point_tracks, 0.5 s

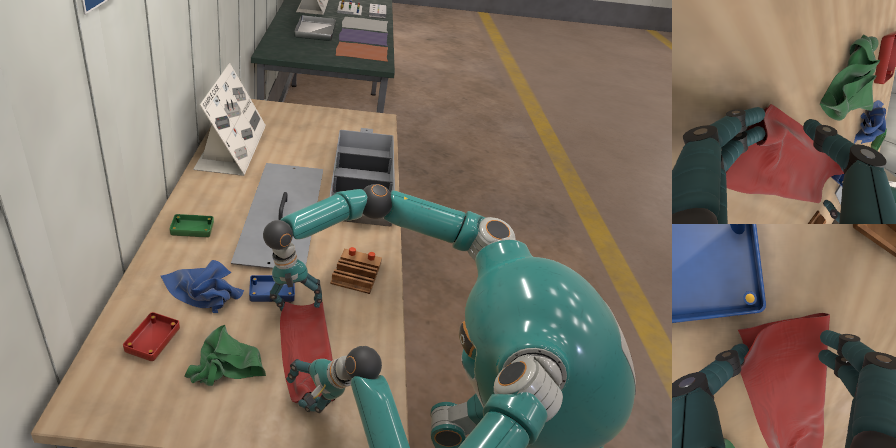R -98 211 1492, 19 79 59, 98 -19 -5, 75, tips 0 -47 146, 12 46 147, -12 46 147. L -83 375 1265, -58 42 70, -57 -82 1, 40, tips 0 29 145, 12 -28 146, -12 -28 146. Base. Camera 1087, 8 -81 -58
0: (287.9, 268.8, 1.422)
1: (281.1, 305.1, 1.495)
2: (315.8, 298.7, 1.490)
3: (0.000, -0.047, 0.146)
4: (0.012, 0.046, 0.147)
5: (-0.012, 0.046, 0.147)
10: (329.1, 376.4, 1.181)
11: (291.0, 377.2, 1.265)
12: (306.2, 399.1, 1.265)
13: (0.000, 0.029, 0.145)
14: (0.012, -0.028, 0.146)
15: (-0.012, -0.028, 0.146)
base: (0.000, 0.000, 0.000)

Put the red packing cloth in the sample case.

0: (289.4, 268.1, 1.420)
1: (280.5, 304.3, 1.492)
2: (315.5, 298.9, 1.490)
3: (0.000, -0.046, 0.146)
4: (0.012, 0.046, 0.146)
10: (328.5, 374.3, 1.179)
11: (291.6, 377.3, 1.264)
12: (307.4, 398.7, 1.262)
13: (0.000, 0.030, 0.145)
